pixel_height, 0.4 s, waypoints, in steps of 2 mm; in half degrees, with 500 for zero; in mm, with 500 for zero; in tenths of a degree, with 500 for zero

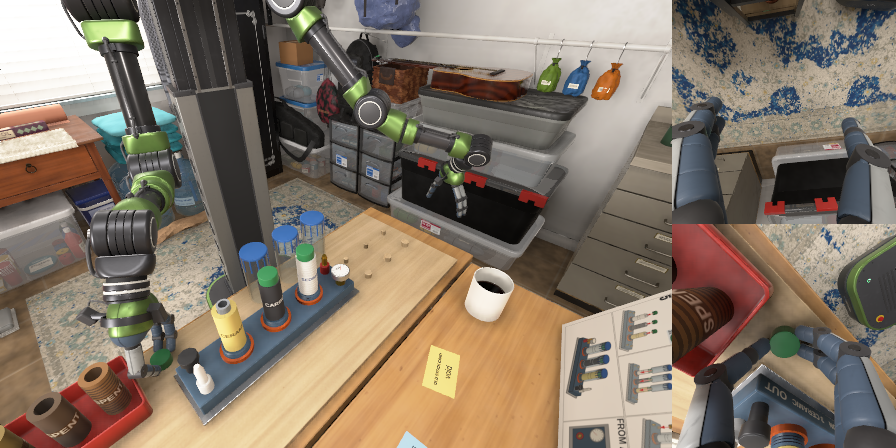R -320 511 305, 0 100 0, -9 0 100, 27, tips 0 -23 145, 12 20 147, -12 21 146. L 388 593 940, 0 100 0, -55 0 84, 126, tips 0 75 145, 12 -74 147, -12 -74 147. Base. Camera 1383, 0 59 81, 100 1 0

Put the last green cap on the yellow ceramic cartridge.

R156352442500500500485t500507498i500493498m500495499 L444202395 B500500500
